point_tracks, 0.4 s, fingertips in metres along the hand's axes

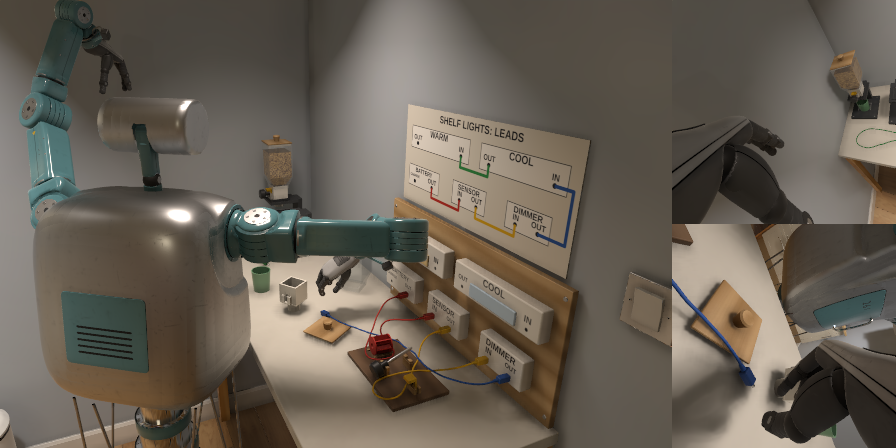R -18 185 1376, -21 73 66, -87 16 -46, 13, tips 16 27 124, 15 67 125, 6 44 74. L -643 -396 1447, 0 94 34, -21 33 -92, 96, tips 15 12 123, 21 -106 124, 4 -106 125. Base. Camera 706, 0 -94 -34
0: (337.7, 260.4, 1.297)
1: (333.7, 288.3, 1.384)
2: (323.2, 291.0, 1.369)
3 thumb: (0.016, 0.027, 0.124)
4 index: (0.015, 0.067, 0.125)
5 middle: (0.006, 0.044, 0.074)
10: (108.1, 43.3, 1.406)
11: (101.7, 88.8, 1.393)
12: (126.3, 85.6, 1.500)
13 thumb: (0.015, 0.012, 0.123)
14 index: (0.021, -0.106, 0.124)
15 middle: (0.004, -0.106, 0.125)
base: (0.000, 0.000, 0.000)

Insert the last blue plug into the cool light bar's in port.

0: (336.3, 259.7, 1.296)
1: (332.6, 289.0, 1.379)
2: (322.3, 291.8, 1.363)
4 index: (0.015, 0.066, 0.125)
5 middle: (0.006, 0.043, 0.074)
10: (108.0, 43.3, 1.406)
11: (101.6, 88.7, 1.393)
12: (126.2, 85.6, 1.500)
